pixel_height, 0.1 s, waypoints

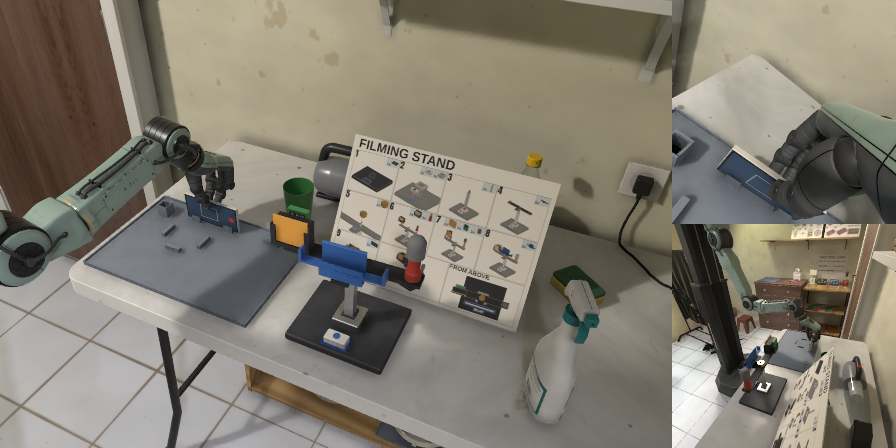R -280 782 1082, 0 100 0, 43 0 90, 3, tips 20 43 148, 31 65 150, 8 65 150, -13 49 75. Camera 862, 1 62 79, 100 -2 0

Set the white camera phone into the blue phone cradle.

R205167168501500499498t503523491i498489496m499489495r500501495
